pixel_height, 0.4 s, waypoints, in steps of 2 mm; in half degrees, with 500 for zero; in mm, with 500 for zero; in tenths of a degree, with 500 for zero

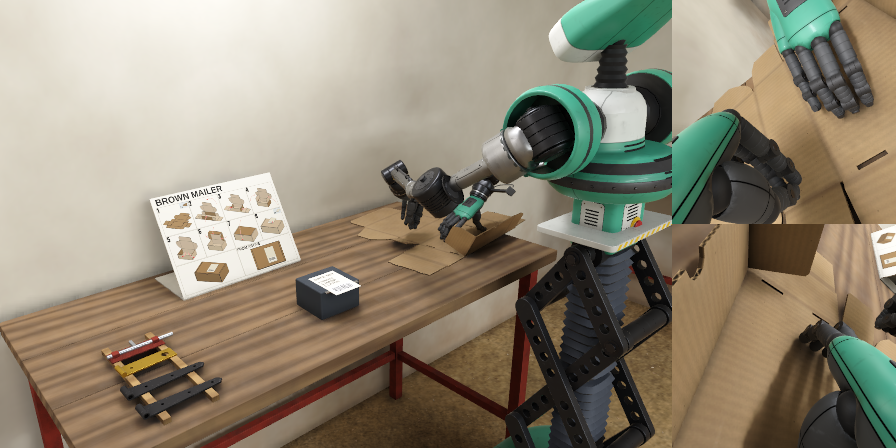R 404 713 1787, -4 100 0, -81 -3 -59, 96, tips 15 -37 105, 21 130 107, 4 131 108, -13 131 104, -31 125 83. L 226 649 1758, -6 100 5, -64 1 -77, 0, tips 15 -41 124, 21 -51 126, 4 -50 125, -13 -51 122, -28 -53 109. Base. Camera 1559, -1 34 94, 100 3 0

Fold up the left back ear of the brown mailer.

R468244412500501495500t504510507i500500500m500473510r500500500l500501501 L407225455500497502504t500510501i500490501m499488502r499488502l497490501 B500500500
